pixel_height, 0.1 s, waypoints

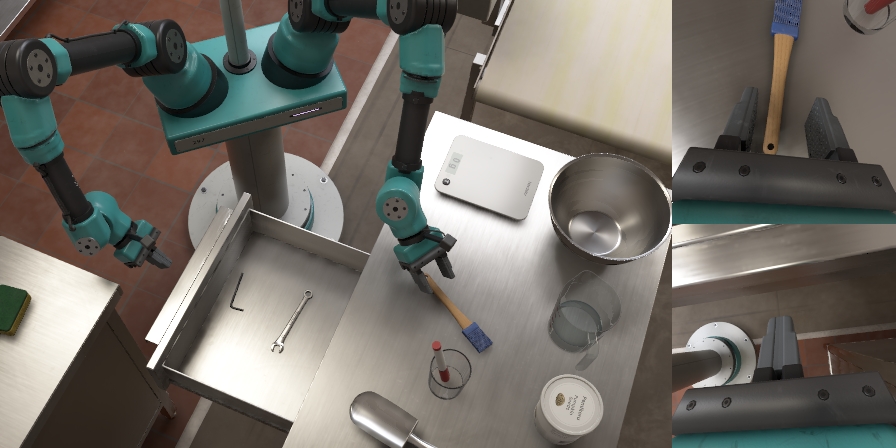R -397 1657 809, 66 71 -26, -38 1 -93, 0. L 206 1537 710, 44 65 -62, -81 0 -58, 48. Camera 1774, 0 88 48, 100 0 0

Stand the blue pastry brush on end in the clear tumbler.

R163263114500501500500 L435279238
